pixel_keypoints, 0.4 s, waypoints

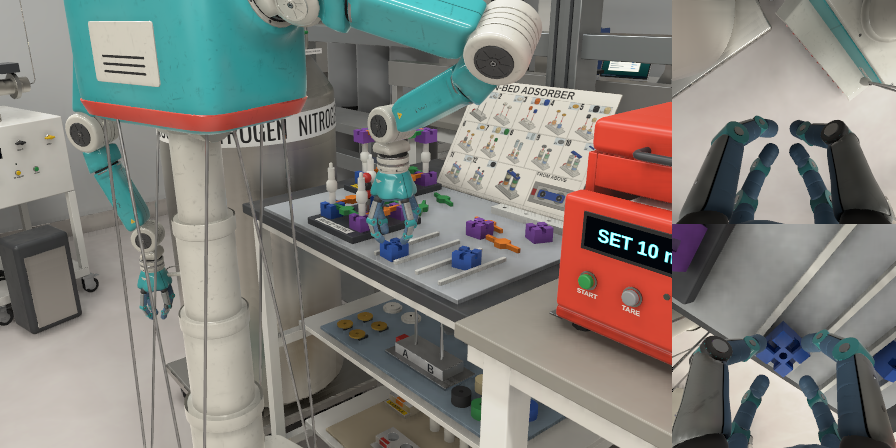R 112 18 1247, 5 94 34, 50 27 -82, 48, tips 0 -30 123, 30 0 123, 0 31 123, -30 0 123. L -460 231 1685, 4 94 34, 76 19 -62, 20, tips 0 17 123, 17 0 123, 0 -17 123, -17 0 123. Base. Camera 1361, -4 -94 -34

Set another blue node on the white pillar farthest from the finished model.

R556443507546524508567541505t500500501i500500500m500499500r500500500 L318568500327633501320629498t500500500i500500500m500500500r500500500 B500500500
